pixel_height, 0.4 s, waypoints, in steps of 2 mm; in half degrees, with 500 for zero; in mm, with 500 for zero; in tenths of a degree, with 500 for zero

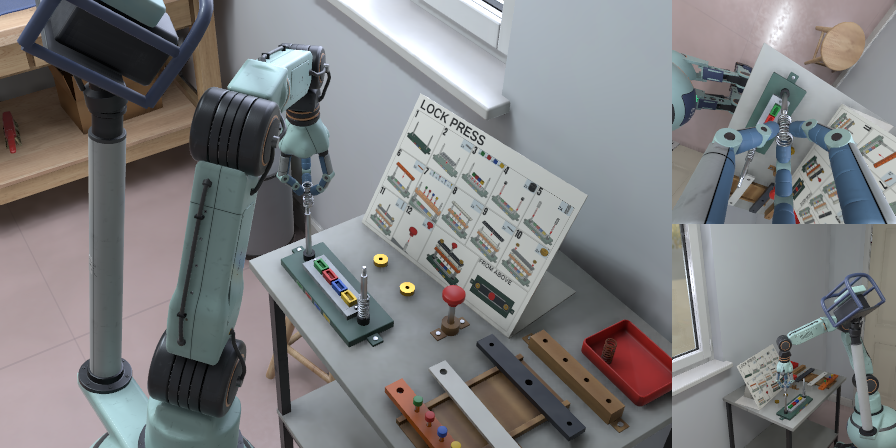R -60 987 1250, 1 100 -2, 85 0 52, 15, tips 0 -15 146, 13 8 146, -15 8 146. Base. Camera 1990, 0 65 76, 100 0 0

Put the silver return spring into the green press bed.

R306194490500500500485t500508496i490495495m509493495
